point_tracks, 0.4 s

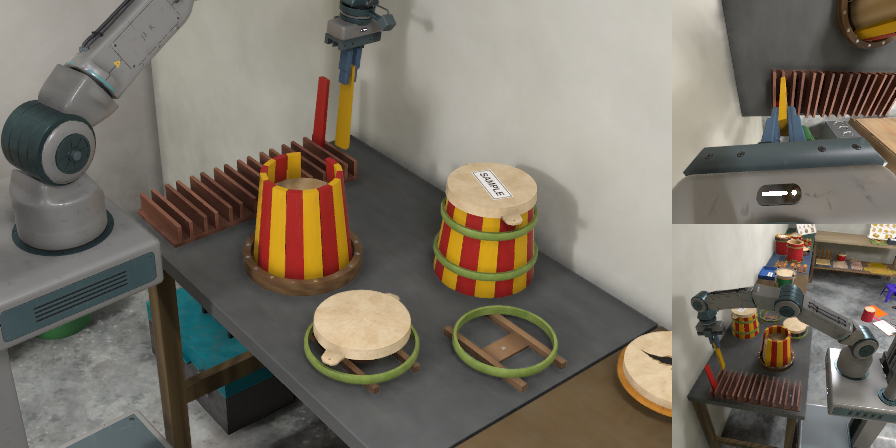R 23 -293 2002, -12 85 52, -71 29 -64, 10. Camera 1071, 1 -84 -54
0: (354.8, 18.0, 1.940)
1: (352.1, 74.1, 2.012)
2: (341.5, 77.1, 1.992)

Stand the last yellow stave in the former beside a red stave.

0: (349.2, 20.2, 1.911)
1: (344.4, 78.4, 1.976)
2: (342.4, 81.7, 1.959)
